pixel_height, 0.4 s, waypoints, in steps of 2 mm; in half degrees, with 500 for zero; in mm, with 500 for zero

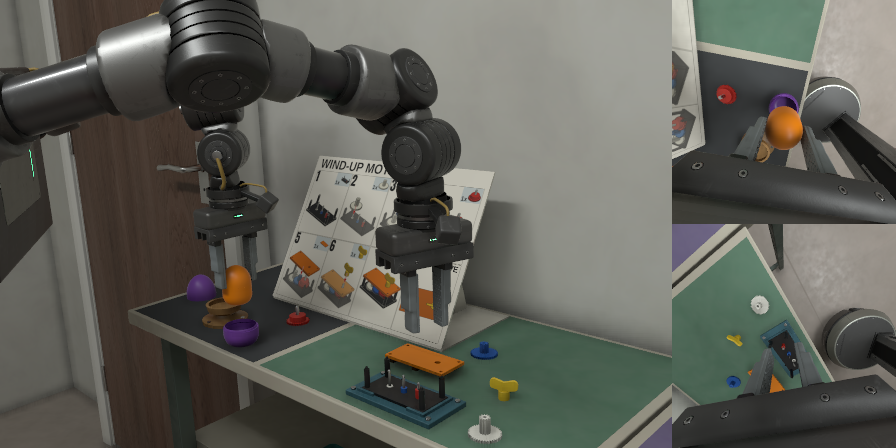R 94 327 837, 0 100 0, -90 0 -43, 30. L -185 353 1134, 0 100 0, -76 0 -65, 48. Camera 1271, -1 23 97, 100 6 0

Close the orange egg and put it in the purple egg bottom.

R426317472 L237295442500500500491
